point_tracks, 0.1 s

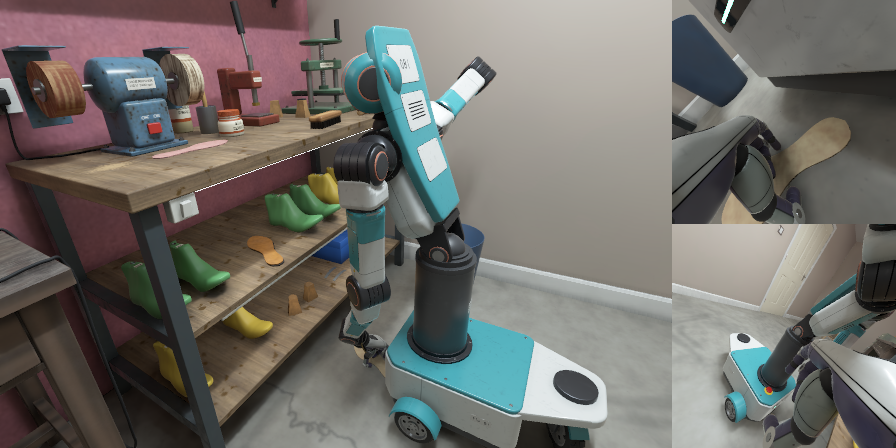R 365 -129 1339, 21 97 14, -6 16 -99, 38, tips 15 8 115, 15 86 116, 7 37 87, -9 31 78, -18 32 70. L 156 517 1321, 6 91 40, -83 27 -49, 33, tips 15 -12 110, 15 -83 112, 7 -37 86, -8 -31 78, -18 -32 70. Camera 1021, -6 -91 -41
0: (425.5, 157.8, 1.322)
1: (429.6, 188.7, 1.368)
2: (432.8, 189.6, 1.310)
3: (0.015, 0.008, 0.115)
4: (0.015, 0.086, 0.116)
5: (0.007, 0.037, 0.087)
6: (-0.009, 0.031, 0.078)
7: (-0.018, 0.032, 0.070)
10: (376.1, 335.8, 1.273)
11: (371.1, 364.3, 1.308)
12: (382.0, 357.7, 1.334)
13: (0.015, -0.012, 0.110)
14: (0.015, -0.083, 0.112)
15: (0.007, -0.037, 0.086)
16: (-0.008, -0.031, 0.078)
17: (-0.018, -0.032, 0.070)

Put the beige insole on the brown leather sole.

3: (0.015, 0.009, 0.116)
7: (-0.018, 0.033, 0.071)
10: (376.2, 336.8, 1.275)
11: (371.6, 365.0, 1.311)
12: (381.6, 358.9, 1.335)
13: (0.015, -0.016, 0.107)
14: (0.015, -0.080, 0.107)
17: (-0.018, -0.033, 0.071)
